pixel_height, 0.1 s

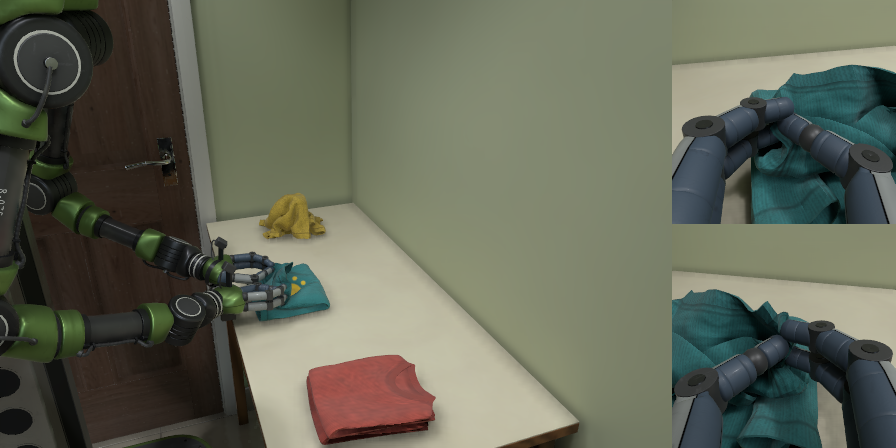R -136 593 1001, 90 10 42, 43 -15 -89, 0, tips 0 -5 141, 12 6 144, -12 7 145. L -173 593 1107, 97 10 22, 21 15 -97, 0, tips 0 4 141, 12 -2 142, -12 -7 145. Base. Camera 649, -1 40 92, 100 2 0

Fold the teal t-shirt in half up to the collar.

R282284071500500500500t500516491i500488494m500486493 L272262071500500500500t500487492i500509495m500515493 B500500500
